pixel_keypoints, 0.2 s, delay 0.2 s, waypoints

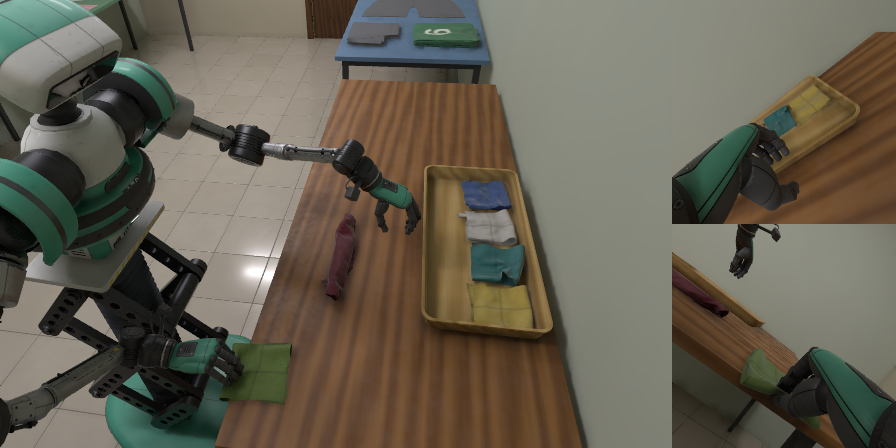R -219 315 993, 64 60 48, 76 -44 -47, 0, tips 14 37 126, 19 52 126, 4 52 126, -13 47 121, -28 49 110. L 148 10 1107, 10 76 65, -98 -2 17, 39, tips 15 -20 124, 21 -74 125, 4 -74 125, -12 -75 122, -28 -77 109. Base. Camera 1680, -3 -75 -66

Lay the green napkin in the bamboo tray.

R358673497397714498403710498t503525490i500484494m501493497r500500500l500500500 L558446500549504499570505501t500500500i500501500m500500500r500501500l500500500 B500500500
